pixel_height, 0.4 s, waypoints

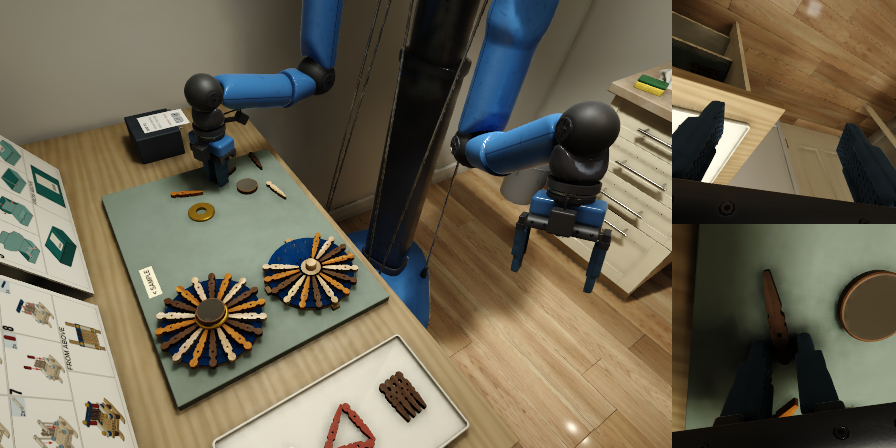R -236 660 777, 0 100 0, 85 0 -52, 23. L 381 492 399, 5 91 -40, 78 -29 -55, 94. Base. Camera 693, 6 72 70, 100 -8 0

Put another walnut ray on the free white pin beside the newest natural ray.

R217177033500500500477 L551271201 B500500500
